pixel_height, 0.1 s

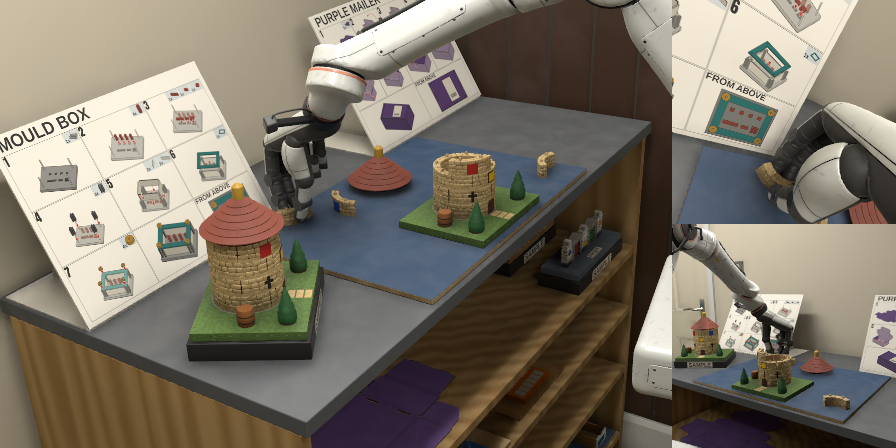R -110 670 1481, 0 100 0, -53 0 85, 10, tips 22 51 176, 34 83 178, 9 83 178, -14 57 89, -30 56 80. Base. Camera 708, -3 43 90, 100 6 0

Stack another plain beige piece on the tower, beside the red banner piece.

R302194061500513500490t501512497i499496499m499493497r500500496l501500497
